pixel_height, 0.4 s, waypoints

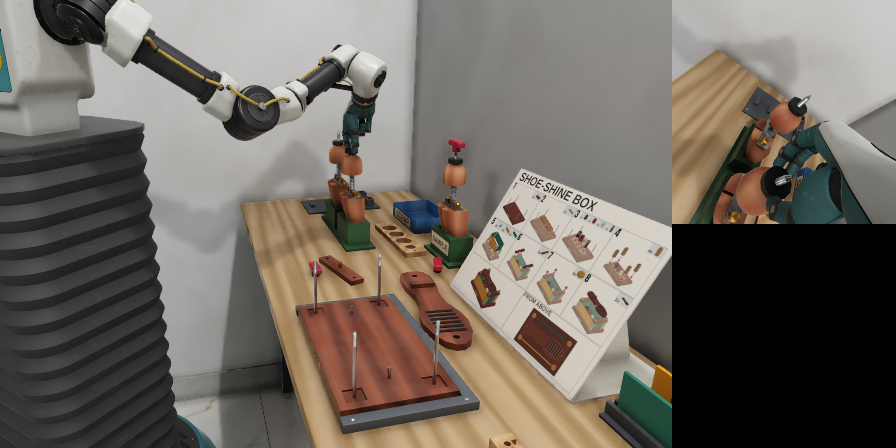R 41 275 1398, 0 100 -1, -17 1 98, 26, tips 14 26 124, 24 69 125, 6 66 124, -10 40 63, -21 39 57. Base. Camera 536, 0 33 94, 100 1 0

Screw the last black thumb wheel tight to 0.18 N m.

R351147260500593500485t504518495i499490498m500491497r500500495l500500497 B500500500
